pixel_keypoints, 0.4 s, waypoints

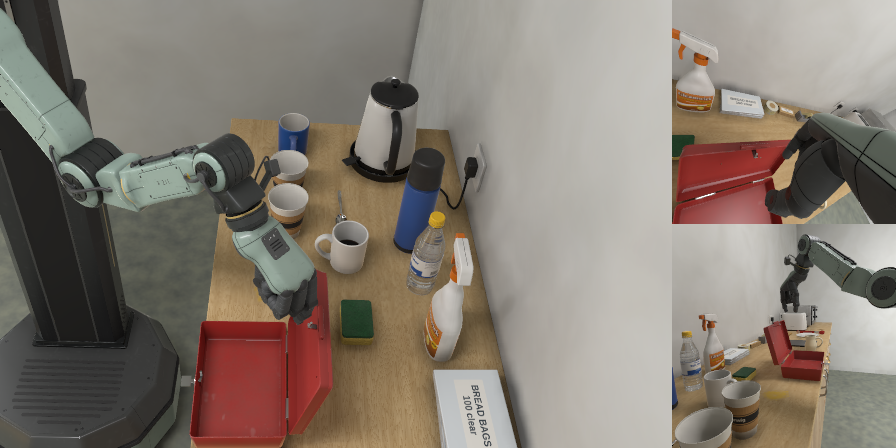R -87 127 1147, -14 70 70, 76 52 -37, 36, tips 19 18 149, 19 93 150, 8 53 89, -13 48 80. Camera 1186, 9 -70 -70

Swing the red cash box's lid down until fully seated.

R498550539468610528493630539t500505500i501494500m500500501r499500500
